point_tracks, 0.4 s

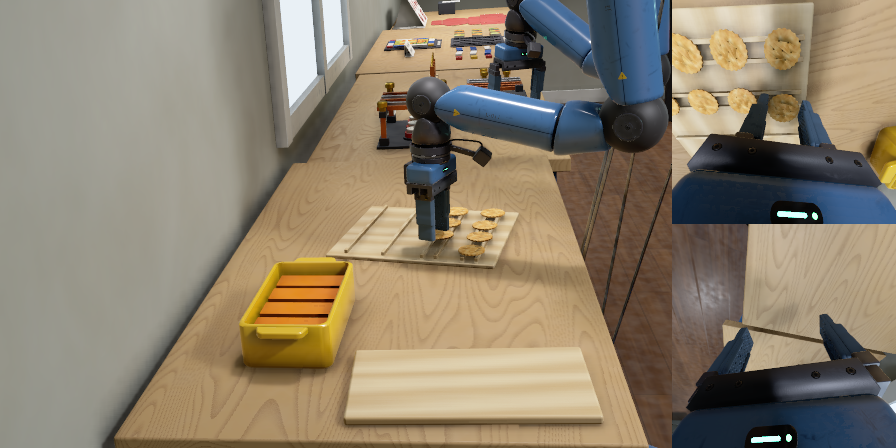R 396 -277 1912, 0 91 43, -94 14 -30, 94. L 168 7 1482, 7 94 34, -54 32 -78, 43. Base. Camera 568, -7 -94 -33
0: (518.4, 44.5, 1.861)
1: (536.0, 95.8, 1.929)
2: (490.7, 100.8, 1.895)
10: (430.4, 160.0, 1.441)
11: (424.6, 233.3, 1.457)
12: (441.0, 221.3, 1.506)
base: (0.000, 0.000, 0.000)

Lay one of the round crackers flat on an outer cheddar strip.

10: (408.7, 147.5, 1.405)
11: (402.4, 222.8, 1.421)
12: (421.5, 211.3, 1.468)
